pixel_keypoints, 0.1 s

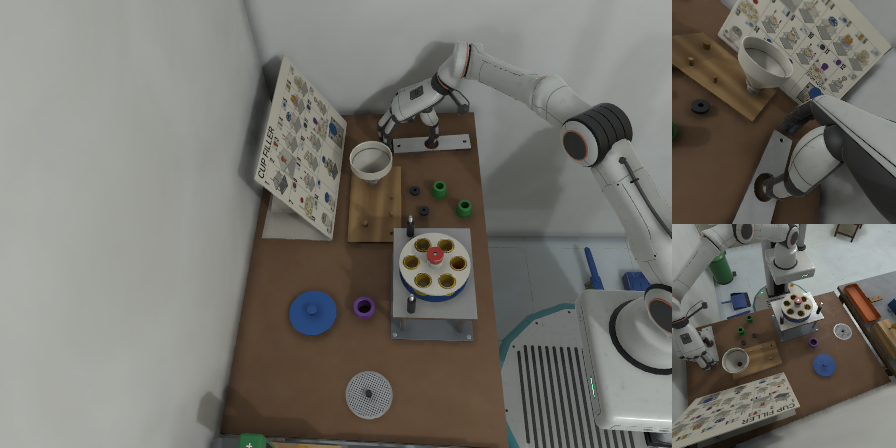R 214 -243 1499, 9 54 84, -100 4 8, 104, tips 21 3 177, 34 129 178, 9 129 178, -14 57 94, -30 55 84. Base. Camera 1173, -10 -54 -84

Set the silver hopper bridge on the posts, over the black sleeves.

R574331503593374503553378503t500500500i500500500m500500500r500500500l500500499 B500500500
